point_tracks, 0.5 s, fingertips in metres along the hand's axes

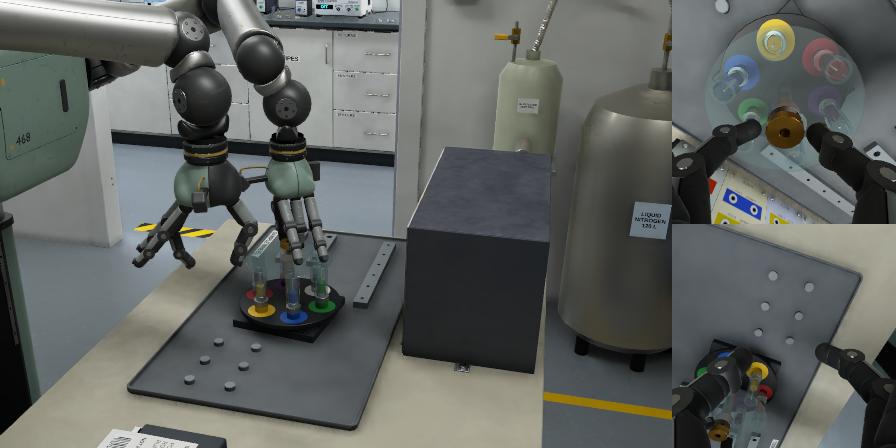R -177 47 1094, 0 92 39, -99 4 -10, 49, tips 0 -34 144, 23 100 132, 0 32 146, -23 100 131. L -79 26 1288, -1 93 38, -40 -35 85, 35, tips 0 27 145, 23 -102 129, 0 -26 146, -23 -95 136. Base. Camera 670, 0 -92 -38
0: (206.6, 176.6, 1.047)
1: (235.8, 254.5, 1.097)
2: (187.4, 256.5, 1.090)
3 thumb: (0.000, -0.034, 0.144)
4 index: (0.023, 0.100, 0.132)
5 middle: (0.000, 0.032, 0.146)
6 ring: (-0.023, 0.100, 0.131)
10: (287.3, 170.9, 1.242)
11: (283.0, 232.5, 1.311)
12: (294.3, 244.5, 1.264)
13 thumb: (0.000, 0.027, 0.145)
14 index: (0.023, -0.102, 0.129)
15 middle: (0.000, -0.026, 0.146)
16 ring: (-0.023, -0.095, 0.136)
base: (0.000, 0.000, 0.000)

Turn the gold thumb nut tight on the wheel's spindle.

0: (206.5, 176.5, 1.047)
1: (235.8, 254.5, 1.097)
2: (187.1, 256.5, 1.090)
4 index: (0.023, 0.103, 0.129)
5 middle: (0.000, 0.033, 0.146)
6 ring: (-0.023, 0.104, 0.128)
10: (286.9, 171.1, 1.242)
11: (272.5, 237.3, 1.293)
12: (304.3, 239.7, 1.284)
15 middle: (0.000, -0.025, 0.146)
16 ring: (-0.023, -0.099, 0.132)
